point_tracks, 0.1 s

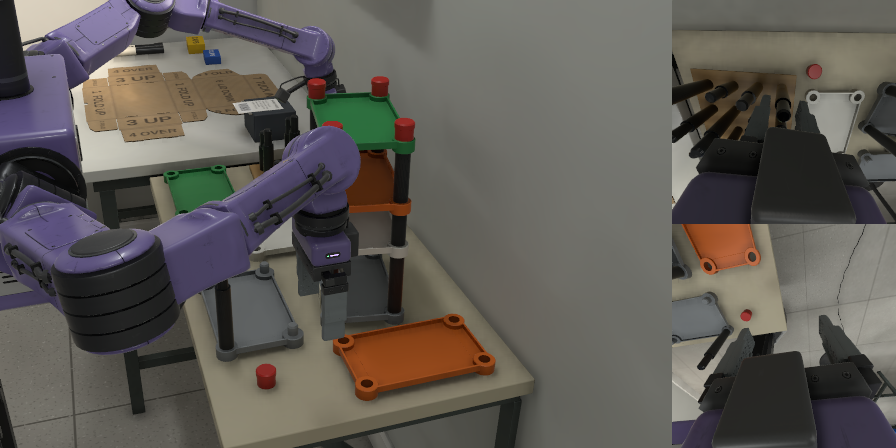R -20 109 1039, -1 87 49, 32 46 -83, 94. L -5 -183 1713, 20 84 50, 14 48 -87, 38. Base. Camera 821, 1 -87 -49
0: (319.6, 226.4, 0.981)
1: (306.7, 283.2, 1.086)
2: (333.4, 331.0, 0.992)
10: (321.5, 87.2, 1.653)
11: (334.7, 144.0, 1.688)
12: (331.1, 133.6, 1.738)
base: (0.000, 0.000, 0.000)

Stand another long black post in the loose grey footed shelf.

0: (319.6, 226.4, 0.981)
1: (306.6, 283.3, 1.086)
2: (333.4, 331.1, 0.992)
10: (321.6, 86.9, 1.652)
11: (333.6, 140.1, 1.704)
12: (332.2, 136.6, 1.721)
